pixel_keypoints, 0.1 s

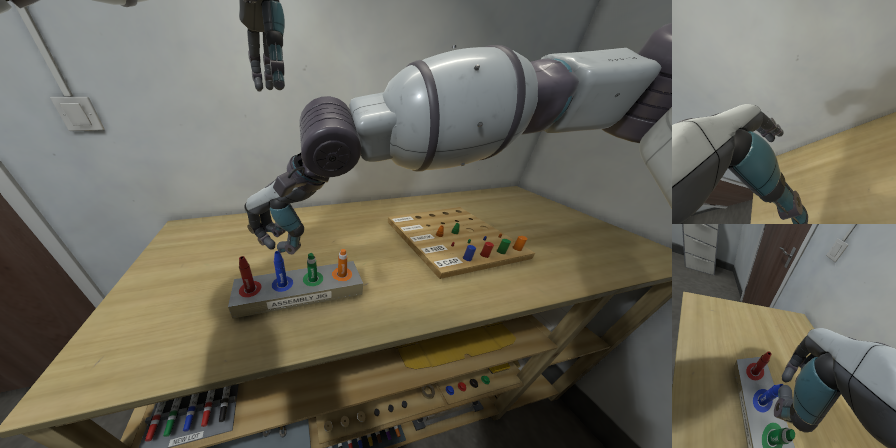R -120 50 462, 0 86 51, -87 -25 43, 0, tips 24 41 133, 27 70 135, 9 54 92. L -136 -299 468, 0 86 52, 41 47 -78, 119, tips 22 14 152, 30 -130 154, 6 -130 154. Base. Camera 1261, 0 -86 -52

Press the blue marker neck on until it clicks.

R432456504446539500436534506t500504500i500495500m500500500 L425168500
